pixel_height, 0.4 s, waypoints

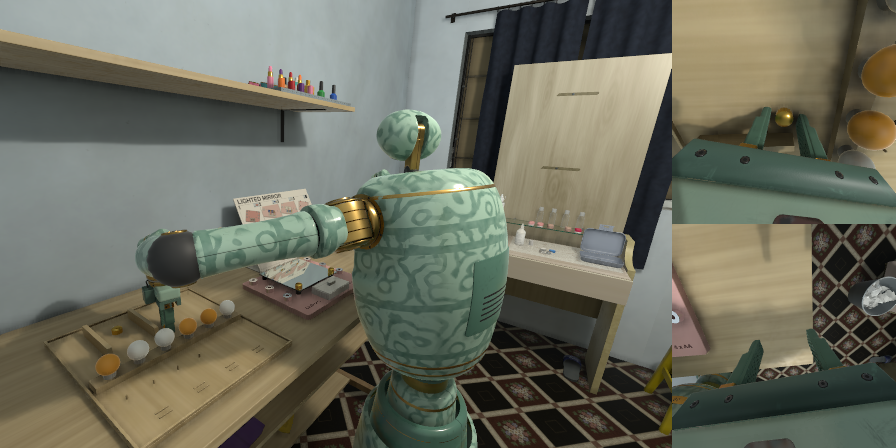R 194 356 1265, 0 100 1, 47 -1 88, 62. L -410 477 711, 0 100 0, 66 0 -75, 36. Base. Camera 500, 1 26 97, 100 -5 0

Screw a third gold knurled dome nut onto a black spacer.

R377229144 L167324022500500500486 B500500500
